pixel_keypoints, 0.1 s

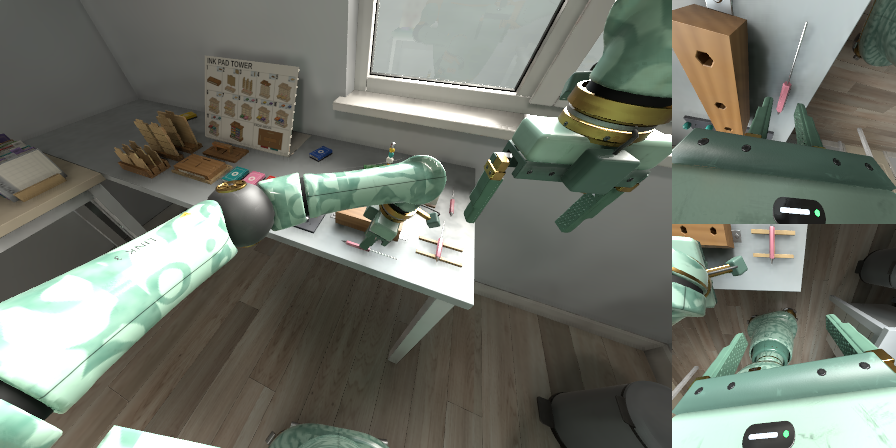R 246 -10 300, 0 67 74, 99 10 -9, 110. L 77 35 543, -31 53 79, -38 69 -61, 31. Base. Camera 476, 0 -67 -74

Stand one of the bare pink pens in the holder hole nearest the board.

R758356500 L555481507527534506533511506
